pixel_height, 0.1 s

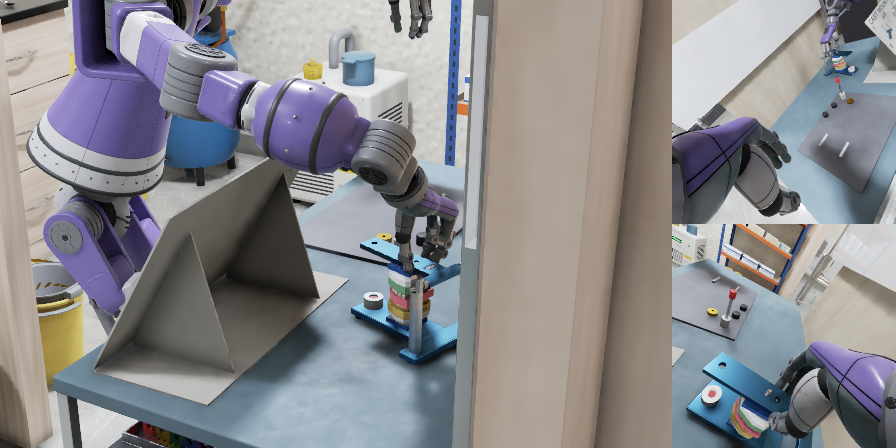R 120 672 1413, -3 100 4, 73 0 68, 29, tips 15 24 124, 24 67 125, 6 67 125, -10 43 56. L 139 506 2127, 0 100 0, -59 0 81, 39, tips 15 -20 124, 24 -73 125, 7 -74 126, -10 -41 66. Base. Camera 798, 0 40 92, 100 0 0

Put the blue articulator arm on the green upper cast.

R420259125500500500485t501510498i499495499m500495498r500500500 L406028292500500500501i500499500m499499500r500500500 B500500500
